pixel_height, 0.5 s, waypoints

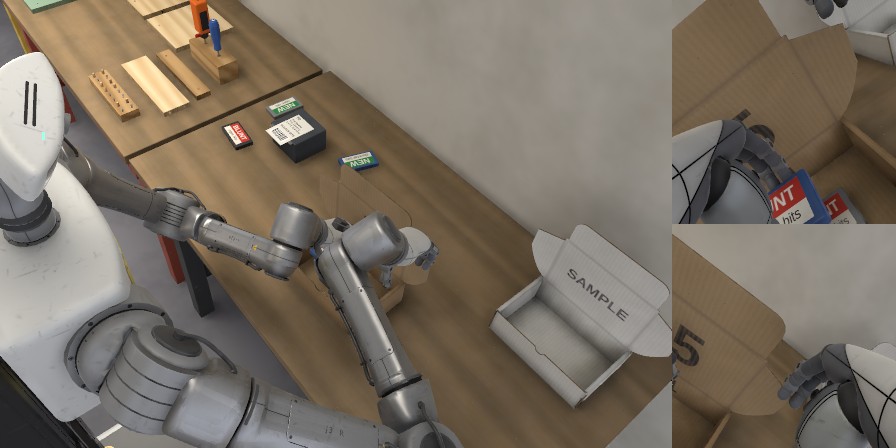R 153 942 664, 2 100 1, 74 -2 67, 68, tips 12 9 134, 25 93 136, 7 93 135, -11 93 131. L 38 1056 761, 1 100 1, -75 1 -66, 51, tips 13 -16 134, 25 -83 135, 6 -83 135, -11 -83 131. Base. Camera 1176, 2 77 64, 100 -3 0

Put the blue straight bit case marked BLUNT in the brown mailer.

R400268234500500500499t500500500i500501500m500500500r500499500 L346283041499499499485t500477496i499512498m500507499r500504499
